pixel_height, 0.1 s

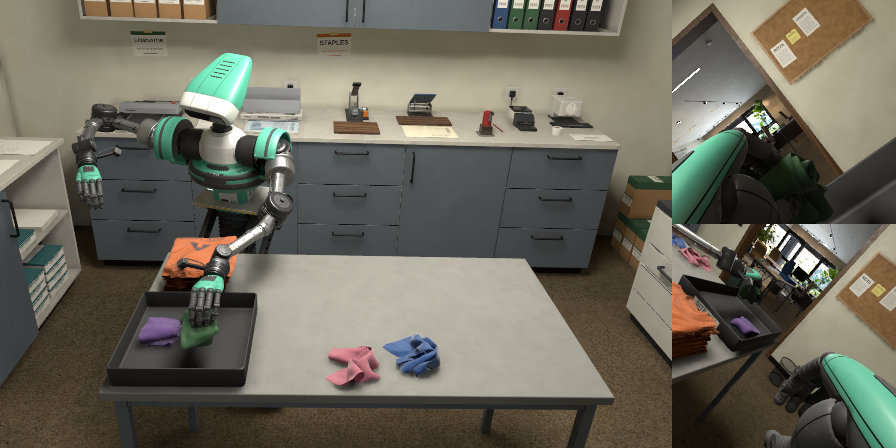R -760 799 1732, 14 94 -32, 38 -35 -86, 26, tips 15 27 124, 21 67 125, 4 67 125, -13 68 121, -27 70 110. L -328 887 1214, -4 75 -66, 4 67 75, 10, tips 18 -38 123, 22 -65 126, 3 -63 125, -12 -61 121, -28 -59 109. Base. Camera 1012, 1 44 90, 100 -3 0

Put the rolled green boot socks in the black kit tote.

R098204214500500500499t500500500i500499500m500500500r500500500l500500500 L197329107498499501490t501476489i499519494m501510496r500502500l500499500 B500500500
